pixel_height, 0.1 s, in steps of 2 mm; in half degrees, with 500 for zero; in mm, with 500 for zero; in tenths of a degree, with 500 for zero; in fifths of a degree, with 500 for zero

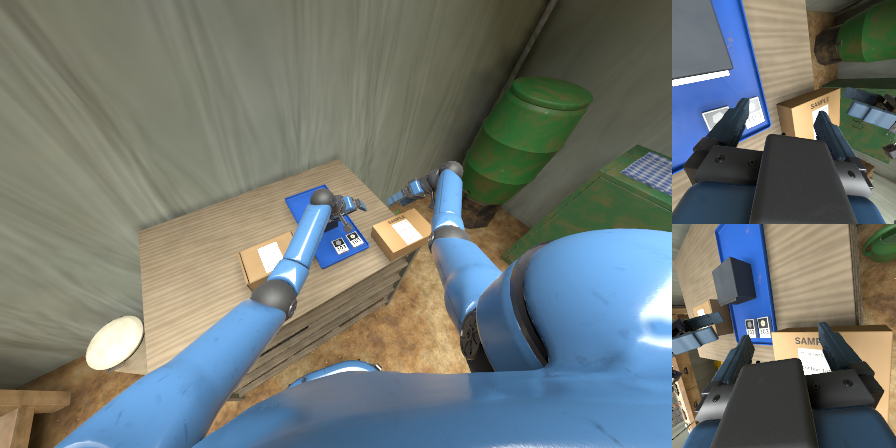R 251 665 634, -63 77 11, 72 53 44, 94. L 63 663 574, 46 77 45, 84 -54 6, 94. Base. Head -17 52. Camera 1630, 0 79 62, 100 0 0

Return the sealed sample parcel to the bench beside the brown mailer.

R396201483 L351212484 B481472512
